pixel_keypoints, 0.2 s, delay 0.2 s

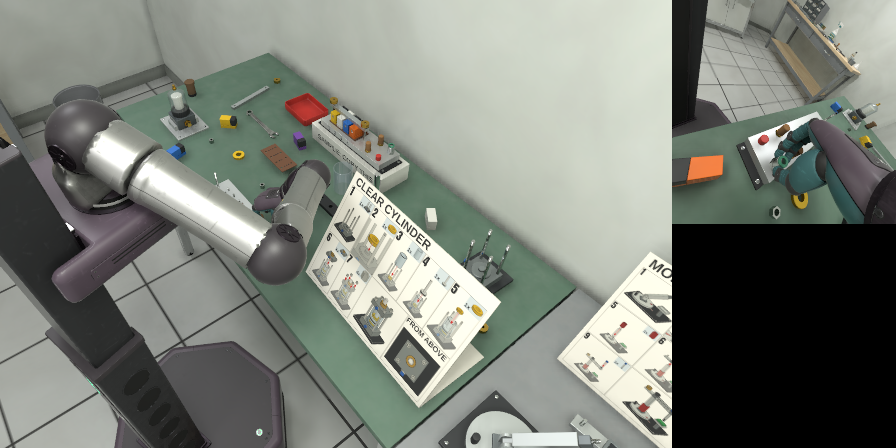R -171 9 1268, -4 65 76, -95 -27 18, 10, tips 15 33 124, 23 58 126, 6 58 125, -10 43 56, -22 42 51. Base. Camera 1009, 0 -66 -75

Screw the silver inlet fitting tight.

R430454501442504503426503498t500493501i500508500m500508500r500500501l500500500 B500500500
